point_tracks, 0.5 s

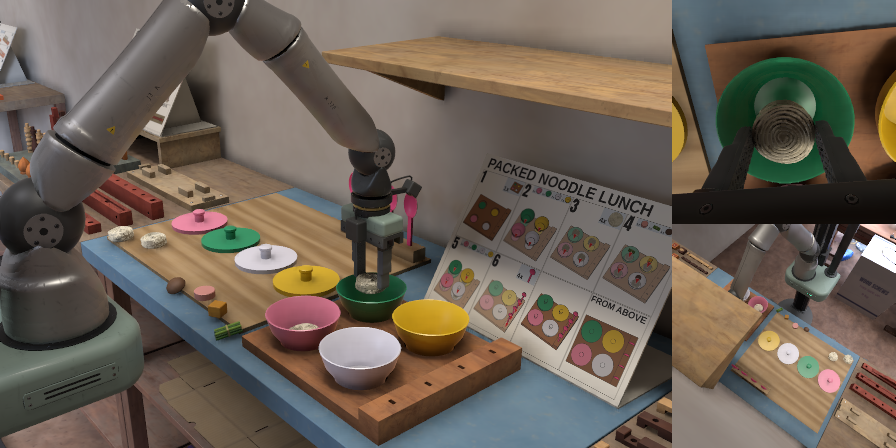R 62 90 1322, 1 93 37, 62 28 -73, 52. Base. Camera 650, -2 -93 -36
0: (370.6, 210.0, 1.278)
1: (357.1, 267.7, 1.348)
2: (384.1, 281.2, 1.295)
base: (0.000, 0.000, 0.000)

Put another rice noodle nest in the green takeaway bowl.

0: (370.6, 235.4, 1.294)
1: (358.0, 291.6, 1.363)
2: (383.2, 305.0, 1.314)
